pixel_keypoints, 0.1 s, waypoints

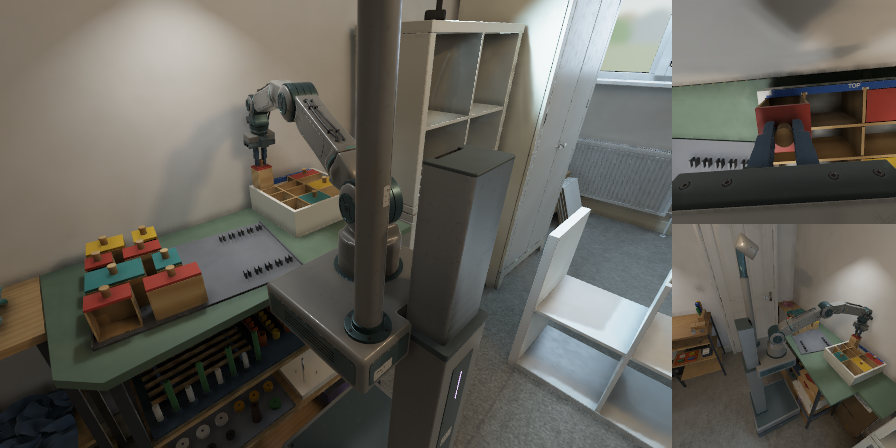R -299 -245 1329, -9 82 57, 76 -31 57, 19. Base. Camera 617, -2 -88 -48

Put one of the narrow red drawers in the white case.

R423371508423415511427413503 B500500500
